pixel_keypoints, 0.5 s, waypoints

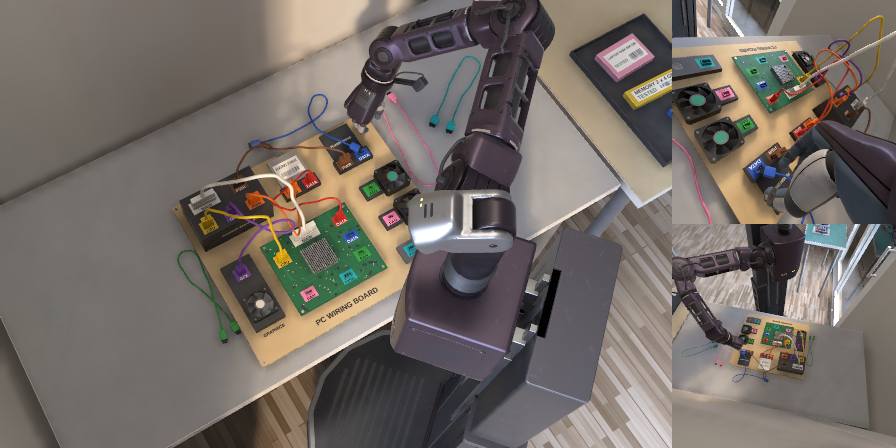R 72 -206 1678, 16 21 96, -66 75 -6, 13, tips 12 21 104, 12 58 105, 5 36 62, -8 33 55, -18 33 50. Base. Camera 1583, 3 -40 -92

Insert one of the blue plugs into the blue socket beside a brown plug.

R495313535519355524512371522t500500500i500500500m500500500r500500500l500500500 B500500500
